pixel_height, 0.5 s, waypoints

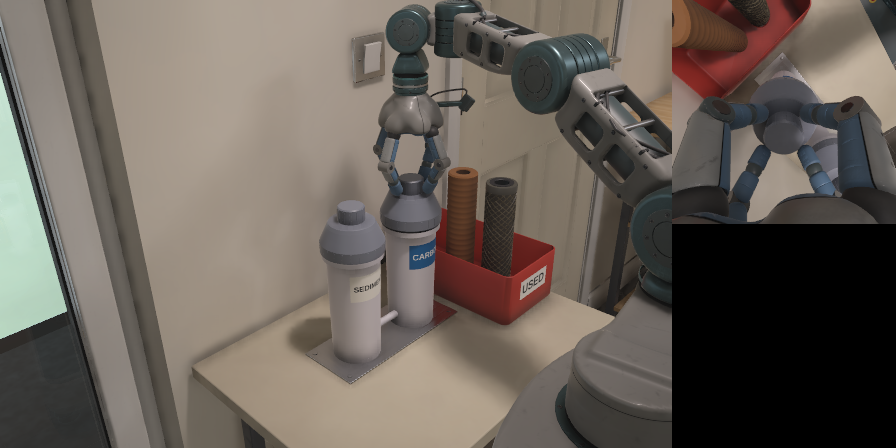R 112 421 1046, 0 100 0, -69 0 -73, 56, tips 0 -38 157, 38 0 157, 0 38 158, -37 0 157. Camera 716, -2 43 90, 100 5 0

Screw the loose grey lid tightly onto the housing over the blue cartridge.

R409179294500501500487t500507498i490500497m500489497r510500497
